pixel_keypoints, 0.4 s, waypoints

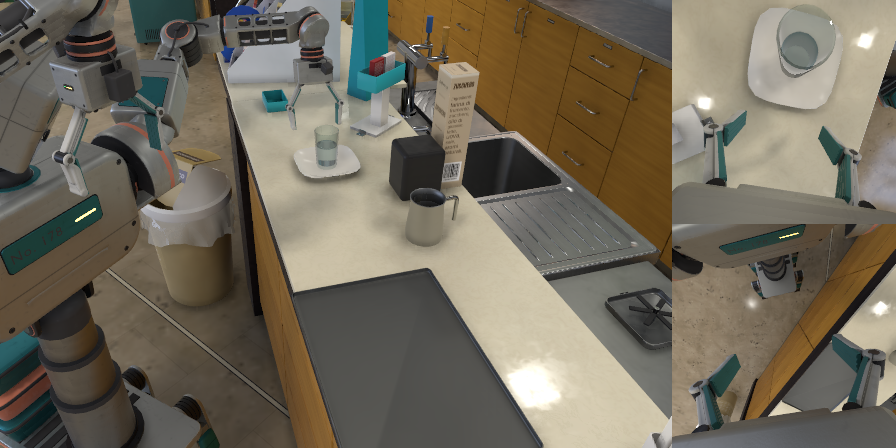R -327 -83 860, -1 81 59, 49 -51 71, 144. L -57 -286 1605, 4 90 44, -96 16 -23, 120. Camera 785, 1 -81 -59

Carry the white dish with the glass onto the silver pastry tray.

R267307499 L476291509454358510502350509
